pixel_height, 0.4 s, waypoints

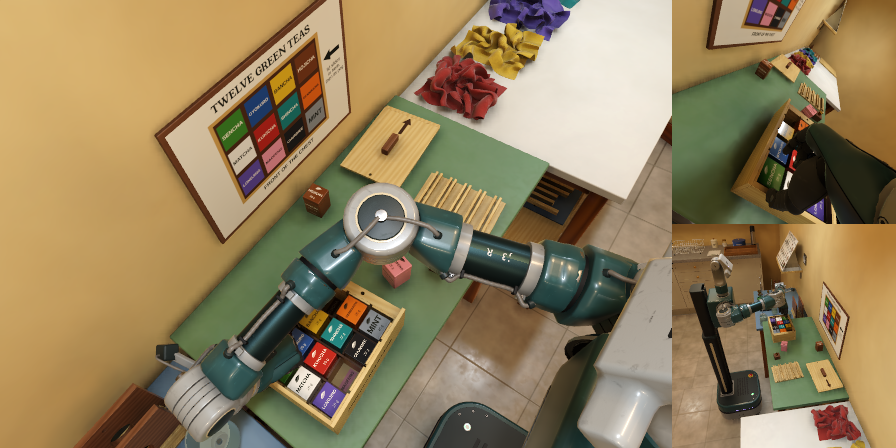R -173 781 213, 2 100 3, 56 -4 83, 36, tips 15 11 124, 15 81 125, 7 44 73, -10 40 63, -21 39 57. Base. Camera 887, -8 85 53, 100 9 0

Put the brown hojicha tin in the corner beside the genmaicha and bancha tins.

R285312110498459500500t500501500i500500500m500501501r500500503l500500502 B500500500
